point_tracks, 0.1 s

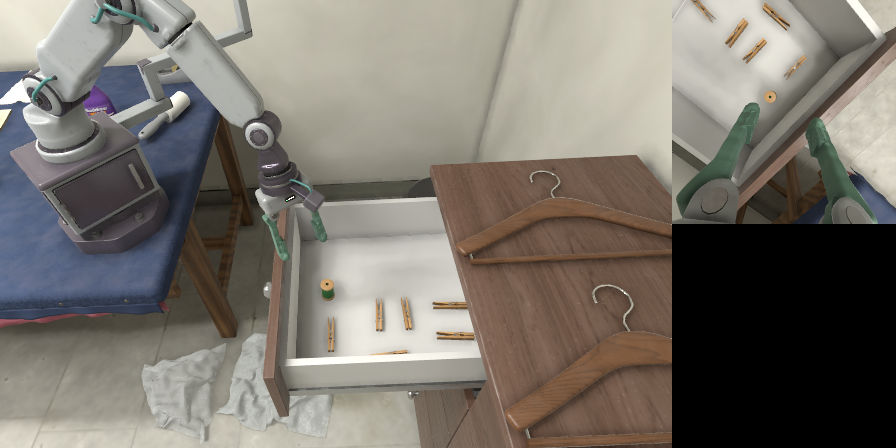R -62 32 740, 22 79 57, -86 43 -27, 60. Camera 751, -4 -68 -74
0: (281.1, 184.0, 0.672)
1: (319.8, 230.8, 0.751)
2: (280.7, 250.4, 0.729)

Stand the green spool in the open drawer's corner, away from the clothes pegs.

0: (297.8, 189.3, 0.679)
1: (331.7, 236.6, 0.759)
2: (290.9, 251.4, 0.744)
